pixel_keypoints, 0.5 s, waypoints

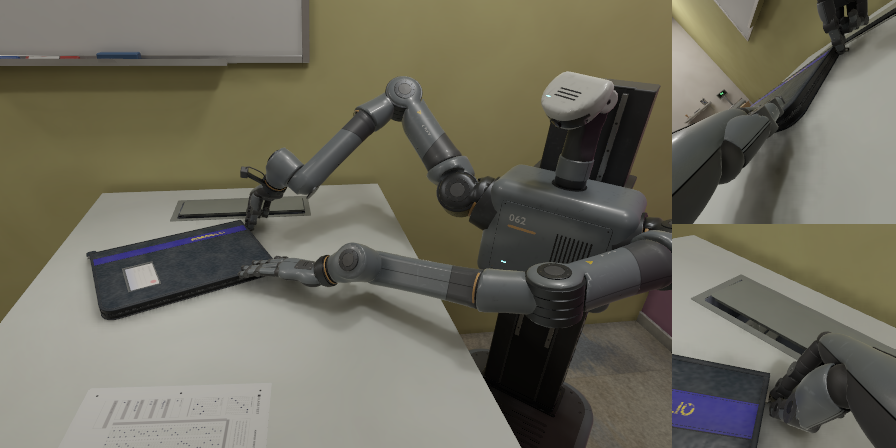R -232 0 1233, -32 92 23, -28 -32 90, 0, tips 17 37 124, 24 52 125, 6 44 74, -13 40 67. L -117 159 1019, -39 75 54, 85 51 -8, 26, tips 58 -103 74, 33 -141 99, 6 -151 104, -22 -144 97. Camera 1349, 2 -88 -47

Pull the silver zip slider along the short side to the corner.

R427438500415501500414498500t501510497i499491497m500500494r500500495 L465550501458615501438597502t500500500i500497494m500498494r500500500
